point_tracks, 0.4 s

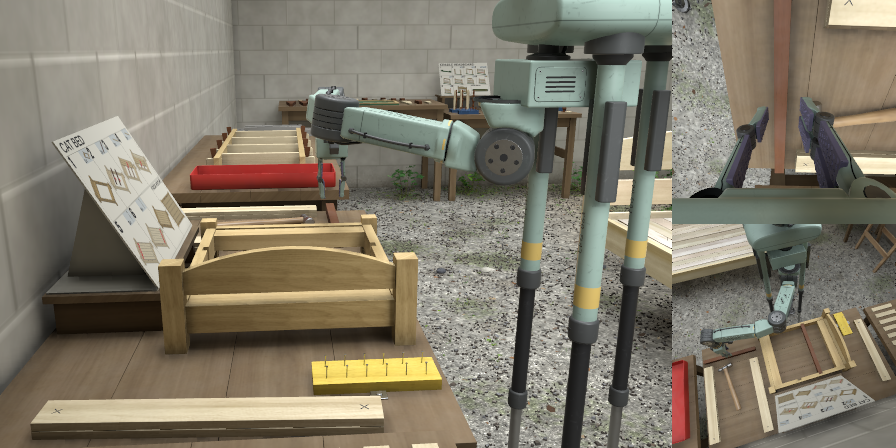R -11 -92 1773, 1 97 25, -99 3 -9, 40. Base. Camera 489, -1 -96 -26
0: (330.4, 145.9, 1.743)
1: (341.6, 189.2, 1.776)
2: (320.0, 189.8, 1.770)
base: (0.000, 0.000, 0.000)

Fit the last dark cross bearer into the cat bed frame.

0: (329.9, 148.2, 1.747)
1: (341.2, 191.2, 1.780)
2: (319.7, 191.8, 1.776)
